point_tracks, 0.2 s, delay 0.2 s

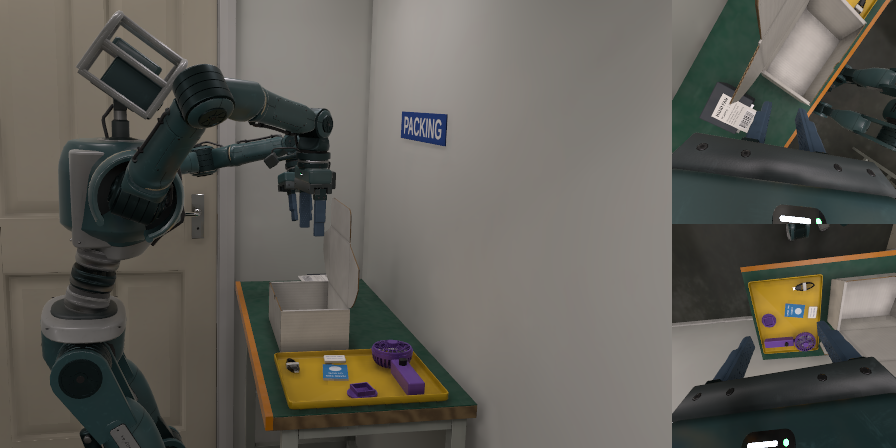R -50 4 1411, -3 98 17, -33 -18 93, 88. L -95 -21 1909, 9 99 -14, -83 0 -55, 34. Base. Camera 594, 3 -98 -17
0: (312.0, 166.6, 1.390)
1: (318.6, 229.8, 1.361)
2: (303.1, 220.4, 1.461)
10: (297.2, 173.4, 1.925)
11: (292.2, 215.5, 1.893)
12: (309.1, 215.6, 1.924)
base: (0.000, 0.000, 0.000)

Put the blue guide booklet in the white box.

0: (312.1, 166.7, 1.390)
1: (318.6, 229.9, 1.361)
2: (303.1, 220.5, 1.461)
10: (313.7, 180.1, 2.000)
11: (308.6, 218.9, 1.954)
12: (325.5, 219.2, 1.971)
